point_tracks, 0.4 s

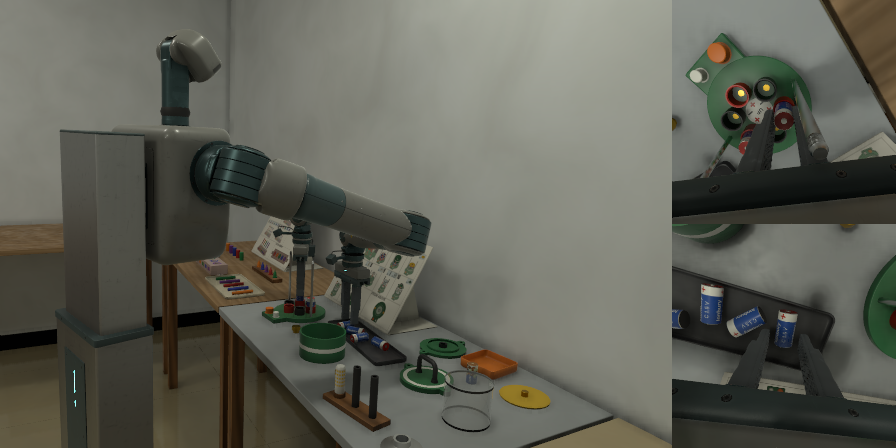R 43 288 1636, -4 99 16, -52 -16 84, 40. L -120 226 1795, -4 99 16, 1 -16 99, 25. Base. Camera 1348, 4 -99 -16
0: (350.6, 278.8, 1.616)
1: (354.2, 319.6, 1.611)
2: (343.6, 313.6, 1.661)
10: (300.5, 255.2, 1.776)
11: (299.9, 287.9, 1.818)
12: (298.9, 291.7, 1.773)
base: (0.000, 0.000, 0.000)

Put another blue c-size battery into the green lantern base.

0: (350.5, 282.7, 1.619)
1: (354.0, 323.5, 1.613)
2: (343.5, 317.4, 1.663)
10: (300.3, 258.1, 1.777)
11: (299.5, 291.8, 1.807)
12: (299.0, 293.6, 1.787)
